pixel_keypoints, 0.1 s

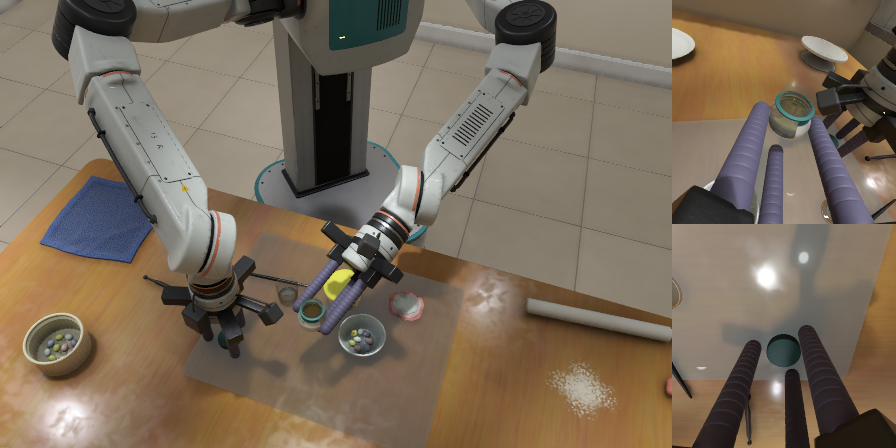R -176 182 900, -1 65 76, 46 68 -57, 47. L -29 139 810, -63 75 -20, -76 -65 -7, 46. Camera 815, 1 -65 -76

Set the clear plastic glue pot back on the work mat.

R379600494385639494399687493 L530547500464622500494658500
